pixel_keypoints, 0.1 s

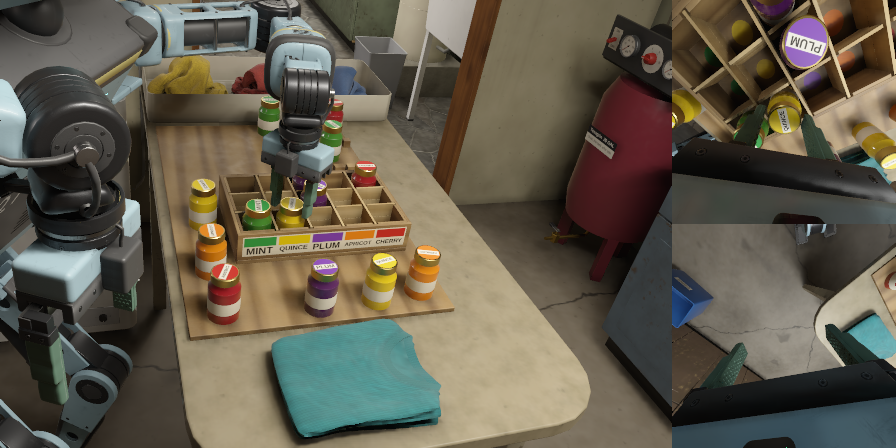R -217 103 572, -13 82 55, 21 -52 83, 110. L -77 -34 1110, -14 82 55, 88 36 -31, 51. Base. Camera 1470, 13 -82 -55

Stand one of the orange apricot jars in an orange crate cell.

R245506500 L462373497472475498439456497 B500500500
